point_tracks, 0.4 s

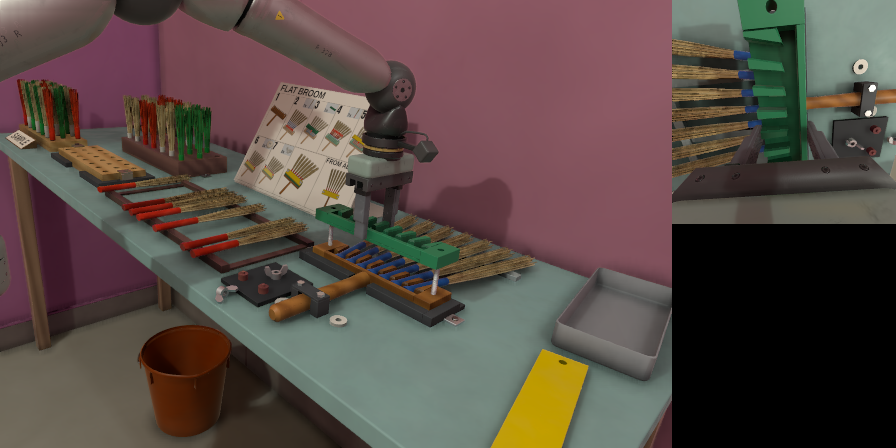R 64 5 816, -8 94 34, -72 18 -67, 57. Camera 373, 8 -94 -34
0: (381.7, 154.2, 0.776)
1: (388.9, 221.5, 0.842)
2: (357.9, 230.3, 0.790)

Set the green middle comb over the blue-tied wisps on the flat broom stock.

0: (381.1, 157.9, 0.778)
1: (386.3, 225.2, 0.841)
2: (359.7, 233.2, 0.795)
